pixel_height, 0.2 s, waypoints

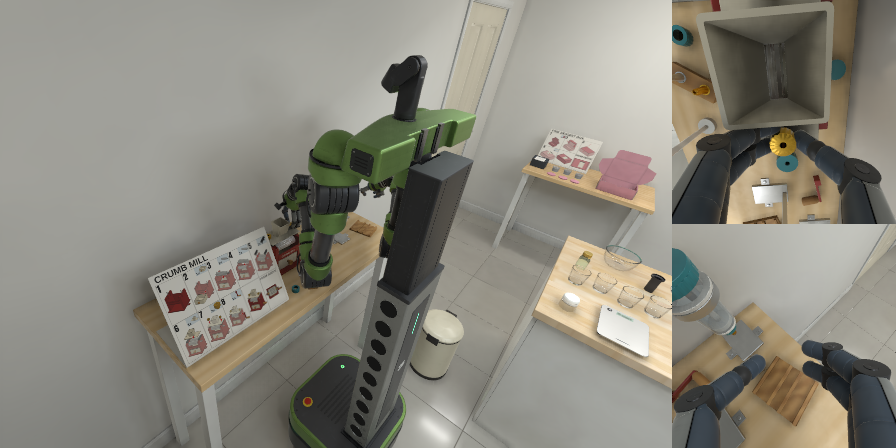R 259 784 1549, -12 77 63, 98 1 17, 36, tips 0 -27 145, 12 26 146, -12 26 146. L -106 811 1245, -1 100 0, -65 -1 76, 13, tips 0 17 145, 12 -12 145, -12 -16 147. Base. Camera 981, 6 53 84, 99 -11 0

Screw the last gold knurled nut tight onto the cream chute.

R369193197500500500499t500501499i500500499m500500500 L290223171500500500499t500501500i500499500m500499500 B500500500
